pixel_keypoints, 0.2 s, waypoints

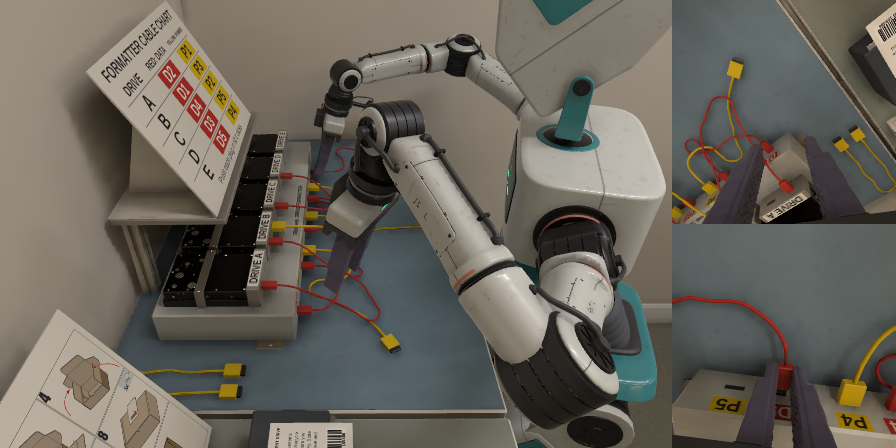R -42 -146 1345, -25 78 58, -1 60 -80, 14. L 10 71 762, -20 70 69, -53 52 -68, 44. Base. Camera 722, -1 -80 -60

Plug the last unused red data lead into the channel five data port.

R491356500480413496480419504 L525485500 B500500500
